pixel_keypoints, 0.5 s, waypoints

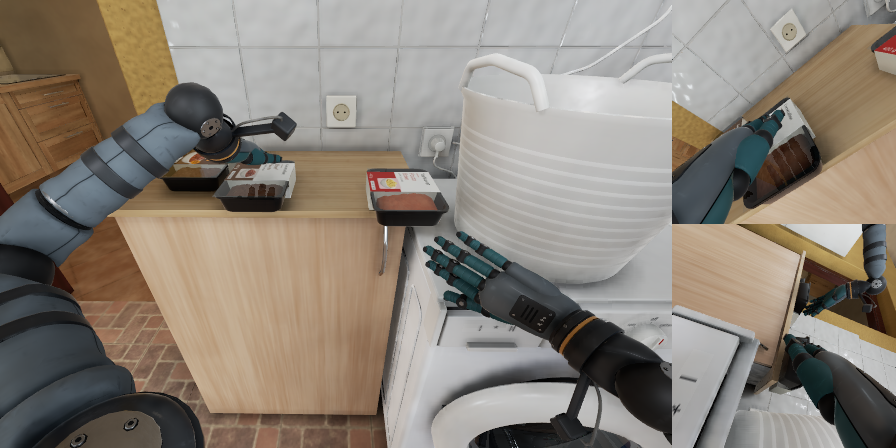R 248 79 475, 21 -33 92, -94 -32 11, 29, tips 55 104 74, 26 142 99, 4 154 102, -18 145 97, -40 123 85. L -154 -55 556, 0 75 66, 1 66 -75, 29, tips 55 -104 74, 27 -144 97, 5 -153 102, -18 -145 98, -40 -123 85. Camera 301, 0 -84 -55

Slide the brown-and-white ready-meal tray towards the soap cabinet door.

R677641496665578497638564496i500502497m500500500l500500500 L410409549421499551424480534t500500500i500503503m500500500r501501500l500500500
